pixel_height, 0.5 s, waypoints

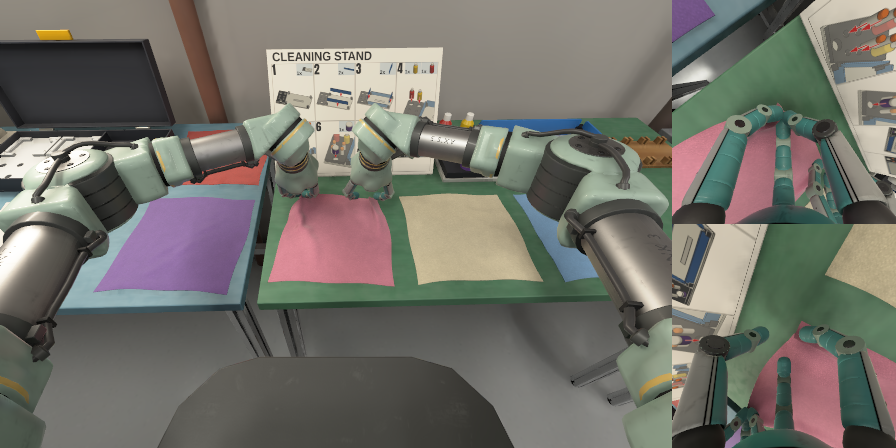R 74 497 554, 0 91 42, -3 42 -91, 41, tips 0 -28 147, 25 14 147, -24 14 147. L -78 489 538, 2 91 42, 3 -42 91, 0, tips 0 6 148, 12 -2 148, -4 -3 147. Base. Head 0 48. Camera 533, 0 75 66, 100 0 0

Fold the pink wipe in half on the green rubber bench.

R365193020500500500499t500500500i500500500m500500500 L302190044500500500517t500481488i474510484m522514483 B500500500 E500500
